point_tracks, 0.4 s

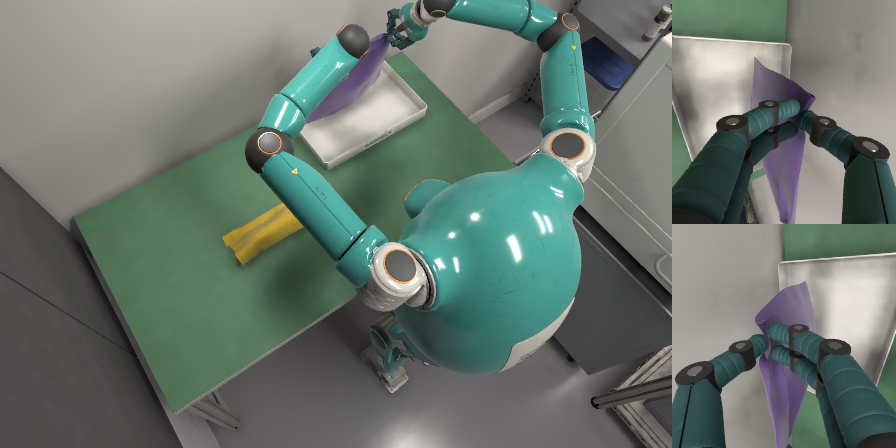R 156 -491 1313, -30 1 95, 48 87 14, 0, tips 0 -23 144, 12 -6 144, -12 -6 144. L -37 -372 1250, -30 1 95, -49 -86 -14, 0, tips 0 21 144, 12 6 144, -12 7 144. Base. Camera 1201, 2 -45 -89
0: (414.7, 19.0, 1.198)
1: (392.2, 33.7, 1.311)
2: (395.8, 40.8, 1.314)
3: (0.000, -0.023, 0.144)
4: (0.012, -0.006, 0.144)
5: (-0.012, -0.006, 0.144)
10: (334.8, 59.8, 1.135)
11: (318.5, 71.8, 1.248)
12: (322.4, 79.0, 1.251)
13: (0.000, 0.021, 0.144)
14: (0.012, 0.006, 0.144)
15: (-0.012, 0.007, 0.144)
base: (0.000, 0.000, 0.000)

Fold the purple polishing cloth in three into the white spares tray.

0: (423.1, 38.3, 1.211)
1: (401.5, 54.8, 1.325)
2: (405.2, 61.4, 1.327)
3: (0.000, -0.017, 0.142)
4: (0.012, -0.008, 0.143)
5: (-0.012, -0.008, 0.143)
10: (344.1, 79.7, 1.147)
11: (329.0, 93.6, 1.261)
12: (333.1, 100.6, 1.263)
13: (0.000, 0.017, 0.143)
14: (0.012, 0.008, 0.143)
15: (-0.012, 0.008, 0.143)
